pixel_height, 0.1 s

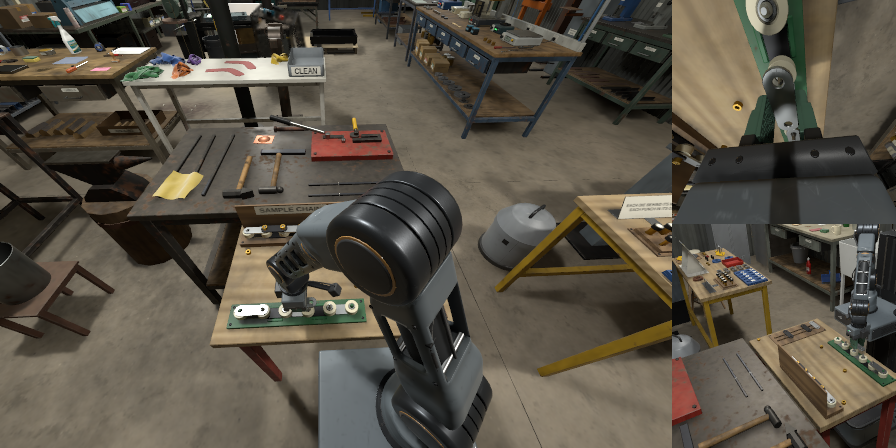R -100 637 284, 1 100 0, 5 0 -100, 28. Base. Camera 724, 0 75 66, 100 0 0

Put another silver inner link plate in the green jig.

R296300085500500500489 B500500500
